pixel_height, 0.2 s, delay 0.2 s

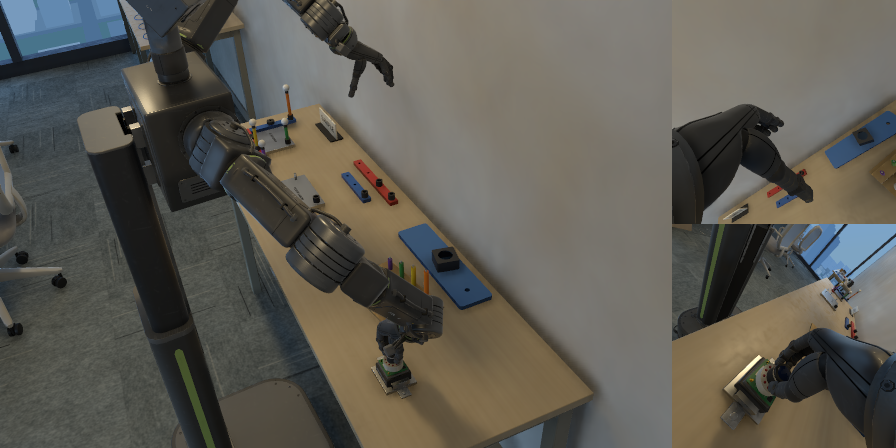R 22 1008 919, 0 100 0, -52 0 85, 20, tips 13 22 105, 20 55 105, 5 55 105, -8 34 55, -18 33 50. L 23 598 1348, 0 100 0, -91 0 -42, 81, tips 13 10 103, 18 -89 104, 3 -90 105, -11 -90 102, -24 -88 86. Base. Camera 1079, -6 58 81, 100 9 0

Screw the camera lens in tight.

R391353071500500500484t502522493i499490497m500490496r500500494l501500495 L370087482500500500500 B500500500
